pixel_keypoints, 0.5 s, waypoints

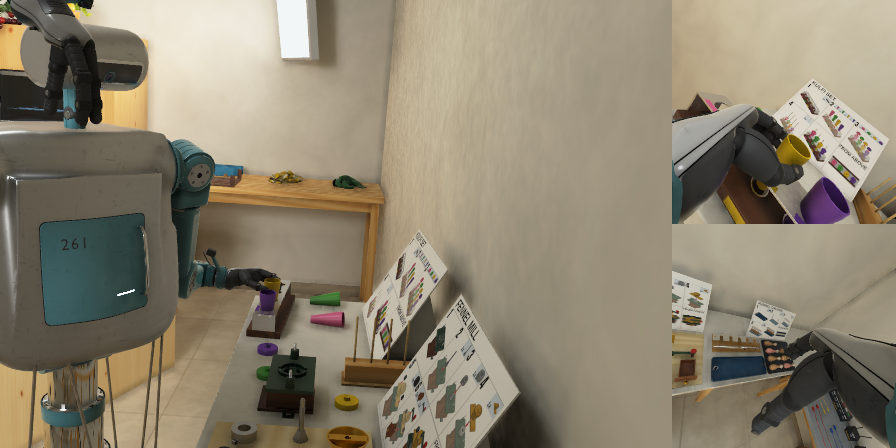R -326 -140 772, -7 97 22, 70 20 -68, 96, tips 15 -12 123, 21 106 124, 4 106 125. L -181 175 1759, 75 32 -59, -65 13 -75, 35, tips 16 -21 124, 21 -71 125, 4 -70 125. Base. Camera 662, 7 -97 -21

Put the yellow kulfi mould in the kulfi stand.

R233175501216323500255334500 L406574501429599504440595498t500495499i500504499m500502499 B500500500
